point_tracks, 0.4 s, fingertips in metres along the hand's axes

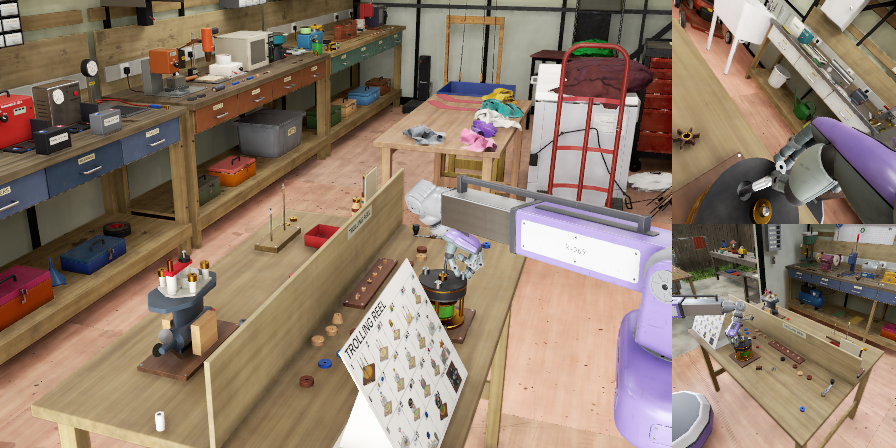R 316 120 1807, 0 93 36, 100 1 -1, 9, tips 16 35 121, 23 59 122, 6 59 122, -8 29 65, -17 31 57. Base. Camera 907, 0 -93 -36
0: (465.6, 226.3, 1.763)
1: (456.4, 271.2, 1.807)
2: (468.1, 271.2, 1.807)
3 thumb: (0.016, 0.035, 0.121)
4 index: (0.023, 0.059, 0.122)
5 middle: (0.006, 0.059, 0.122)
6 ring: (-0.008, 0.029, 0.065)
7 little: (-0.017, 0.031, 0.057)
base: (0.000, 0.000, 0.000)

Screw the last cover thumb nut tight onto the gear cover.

0: (465.5, 226.2, 1.763)
1: (456.4, 271.4, 1.805)
2: (468.1, 271.0, 1.808)
4 index: (0.024, 0.060, 0.122)
5 middle: (0.006, 0.060, 0.122)
7 little: (-0.016, 0.031, 0.058)
